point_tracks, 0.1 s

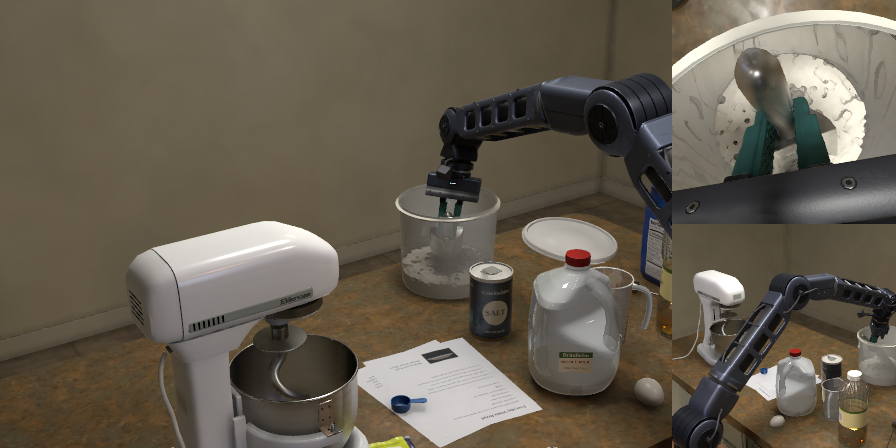R 238 15 1927, -12 97 19, -97 -16 18, 17. Camera 891, -4 -93 -38
0: (454.4, 175.0, 1.904)
1: (454.5, 231.4, 1.924)
2: (437.5, 228.7, 1.930)

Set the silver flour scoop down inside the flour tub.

0: (454.3, 176.6, 1.904)
1: (450.6, 232.4, 1.925)
2: (441.4, 230.9, 1.929)
